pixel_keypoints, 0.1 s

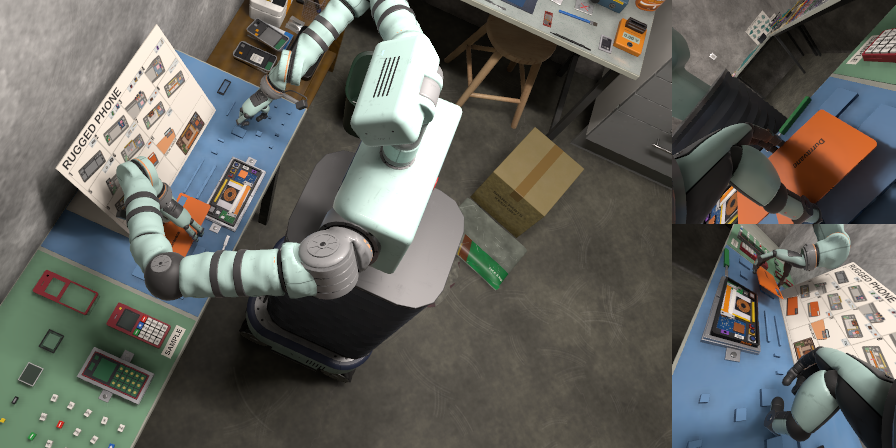R -218 -265 1627, -18 36 92, -87 37 -32, 9, tips 14 24 91, 15 56 92, 5 36 62. L -377 12 1504, -18 36 91, -91 -42 -1, 78, tips 15 5 104, 18 -85 105, 3 -85 106. Base. Camera 2297, 17 -36 -92

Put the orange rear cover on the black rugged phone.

R419310500422344501410351499t501500500i500500500m500500500 L359457514345475513376497513t500490501i499504501m500504501 B500500500
